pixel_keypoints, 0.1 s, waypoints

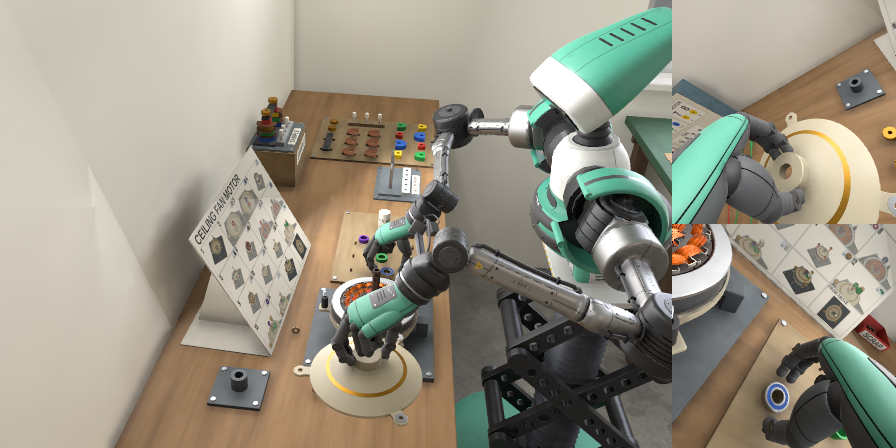R 123 105 1584, -3 86 52, -100 -7 7, 48, tips 15 15 124, 23 78 125, 6 78 125, -10 40 66, -21 40 59. L 49 200 1031, -3 86 51, 99 -5 14, 39, tips 15 -20 124, 24 -73 126, 6 -74 125, -10 -43 56, -22 -42 51. Base. Camera 926, 3 -85 -52

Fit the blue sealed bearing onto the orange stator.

R554501500564567501536564500t500500500i500500500m500500500r500501499l500500500 L535596500544687499517690501t501479495i499510498m500511497r500500500l500500500 B500500500
